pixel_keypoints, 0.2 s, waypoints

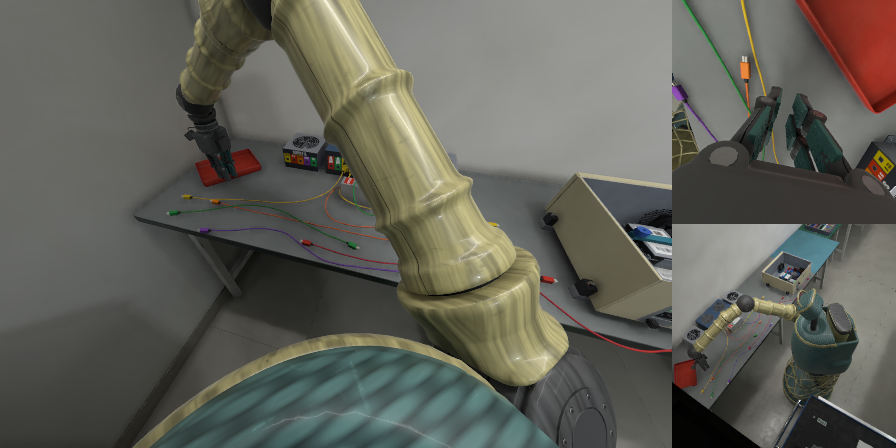R -375 -177 768, 1 69 72, 46 -64 61, 18. Base. Head -27 46. Camera 527, 0 -69 -72

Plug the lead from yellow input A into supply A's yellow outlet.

R336390511351443509357433512 B500500500 E501500
